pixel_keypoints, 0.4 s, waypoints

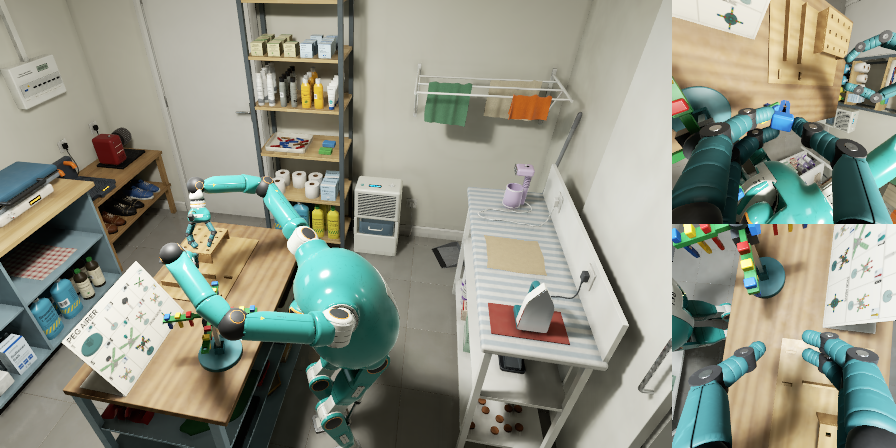R -542 79 1723, 6 99 13, -100 5 7, 40, tips 0 -29 146, 12 28 147, -12 28 147. L -509 170 1541, -1 33 94, 15 -93 32, 15, tips 0 16 145, 12 -19 147, -12 -12 146. Base. Camera 2201, -2 -81 -58

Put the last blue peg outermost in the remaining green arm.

R367483514377526518362525523t500500500i500500500m500500500 L346564467360579464358586466t500495498i500509497m500499500 B500500500
